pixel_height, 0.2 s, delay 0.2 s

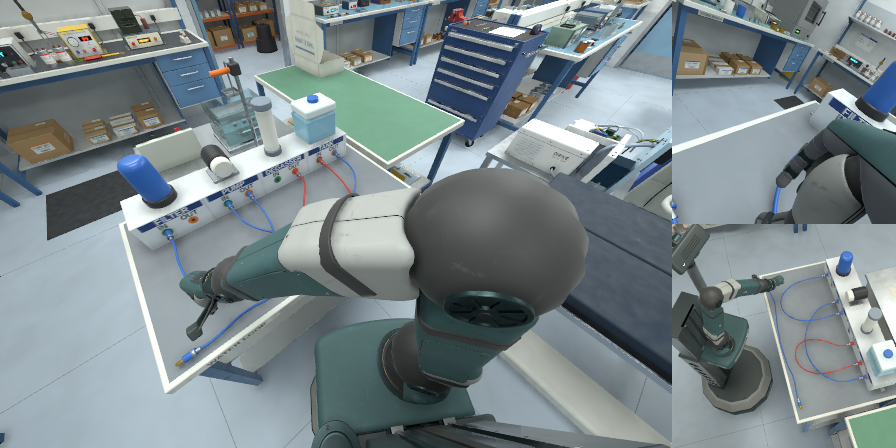R -313 541 179, -21 97 -15, -84 -10 54, 17, tips 15 25 124, 15 69 125, 6 43 74. Base. Camera 632, 0 79 61, 100 0 0

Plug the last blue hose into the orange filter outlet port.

R198335050469520514501t500499500i500500500m500500500 B500500500
